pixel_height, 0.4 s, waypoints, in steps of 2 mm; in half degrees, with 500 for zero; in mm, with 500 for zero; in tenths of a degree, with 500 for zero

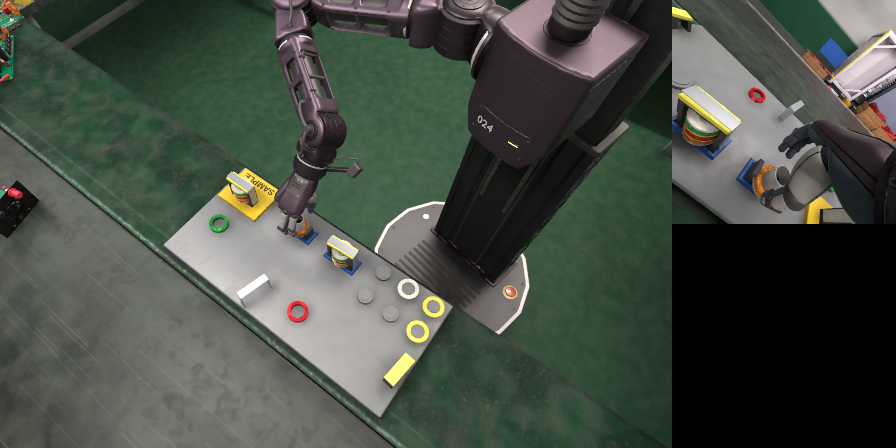R -73 792 449, -1 100 2, -61 1 -79, 49, tips 12 8 105, 20 70 106, 5 70 106, -8 34 51, -18 34 47. Base. Camera 1617, 0 87 48, 100 0 0

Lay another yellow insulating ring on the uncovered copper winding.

R306216429499499499500t501500500i500501500m500500500r500498503l501499502 B499500500
